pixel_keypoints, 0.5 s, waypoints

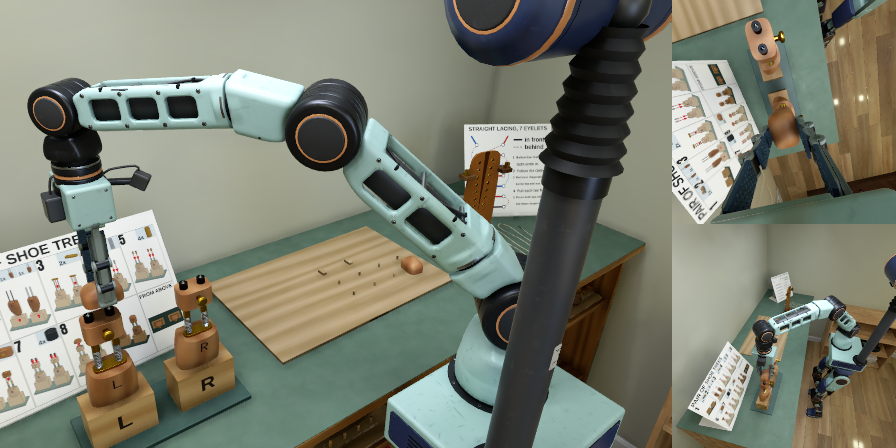R -365 95 850, -3 89 46, 61 38 -70, 42. Base. Camera 811, 3 -88 -47

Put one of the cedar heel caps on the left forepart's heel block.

R248498500257589496267613504 B500500500
